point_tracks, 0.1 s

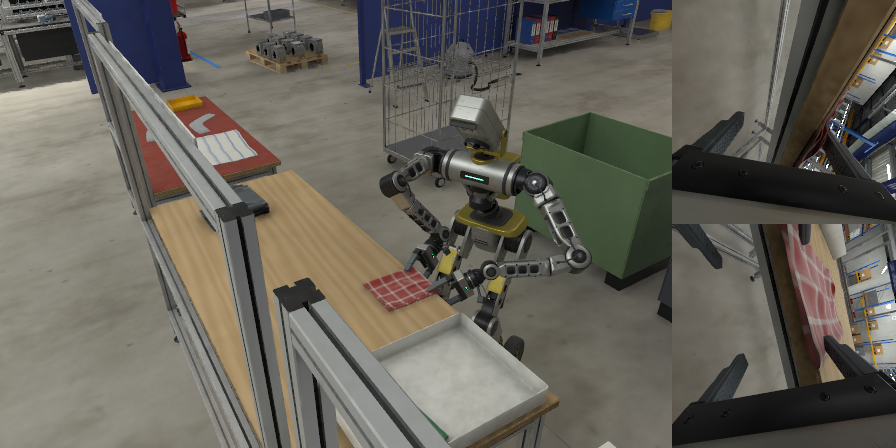R 296 200 2001, -55 77 -33, -49 -61 -62, 106. L 363 262 1891, -85 48 20, -49 -61 -62, 106. Base. Camera 1977, -6 -86 -51
0: (428.4, 250.9, 2.041)
1: (419.4, 284.7, 2.040)
2: (406.3, 266.4, 1.962)
10: (466.4, 280.7, 1.867)
11: (429.6, 286.7, 1.852)
12: (442.5, 305.1, 1.930)
base: (0.000, 0.000, 0.000)

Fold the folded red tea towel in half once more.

0: (429.6, 250.7, 2.044)
1: (420.9, 284.4, 2.044)
2: (407.7, 266.7, 1.966)
10: (467.4, 280.6, 1.870)
11: (430.7, 287.1, 1.855)
12: (443.8, 305.0, 1.933)
